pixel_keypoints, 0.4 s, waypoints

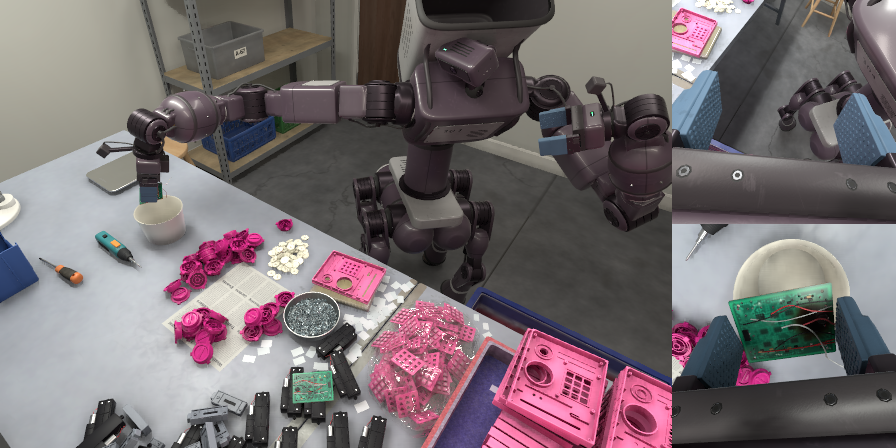R -486 -93 1103, -24 79 57, -32 -62 72, 77. L 449 -195 909, -86 6 50, 33 -68 65, 94. Camera 806, -1 -76 -65

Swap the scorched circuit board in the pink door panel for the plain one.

R312416529323486539323458530 L773348500
